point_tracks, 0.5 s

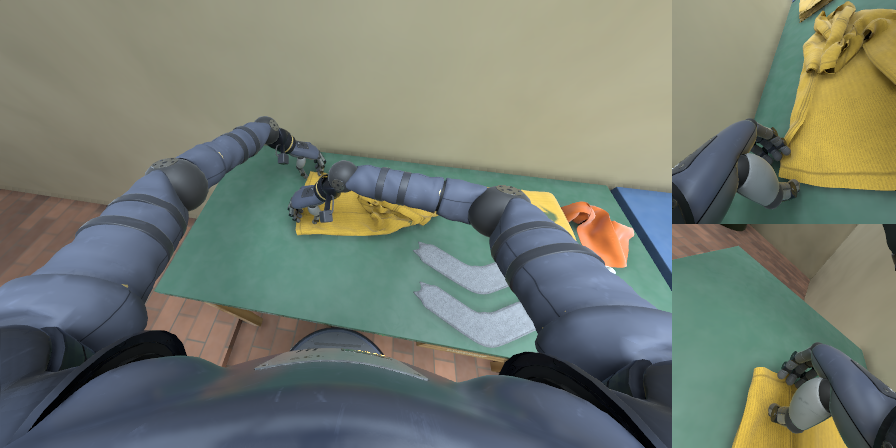R -91 -14 687, -2 53 85, -98 -19 9, 35, tips 15 22 124, 21 72 126, 4 72 126, -13 72 122, -28 74 109. L -85 -181 802, 3 52 85, -94 31 -15, 35, tips 15 -22 125, 21 -71 126, 4 -72 125, -12 -72 122, -28 -74 110. Base. Head 3 58. Camera 1408, 0 -53 -85
0: (301.1, 193.4, 0.585)
1: (314.0, 220.1, 0.684)
2: (296.8, 216.7, 0.689)
3: (0.015, 0.022, 0.124)
4: (0.021, 0.072, 0.126)
5: (0.004, 0.072, 0.126)
6: (-0.013, 0.072, 0.122)
7: (-0.028, 0.074, 0.109)
10: (306.4, 145.1, 0.700)
11: (303.8, 174.5, 0.798)
12: (318.4, 170.3, 0.806)
13: (0.015, -0.022, 0.125)
14: (0.021, -0.071, 0.126)
15: (0.004, -0.072, 0.125)
16: (-0.012, -0.072, 0.122)
17: (-0.028, -0.074, 0.110)
base: (0.000, 0.000, 0.000)
head: (0.052, 1.014)

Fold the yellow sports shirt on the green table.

0: (301.3, 195.4, 0.592)
1: (314.0, 221.4, 0.692)
2: (297.0, 218.1, 0.697)
3: (0.015, 0.023, 0.125)
5: (0.004, 0.071, 0.126)
10: (306.6, 146.3, 0.704)
11: (304.1, 175.4, 0.803)
12: (318.5, 171.2, 0.811)
13: (0.015, -0.023, 0.125)
17: (-0.028, -0.073, 0.110)
head: (0.049, 1.014)
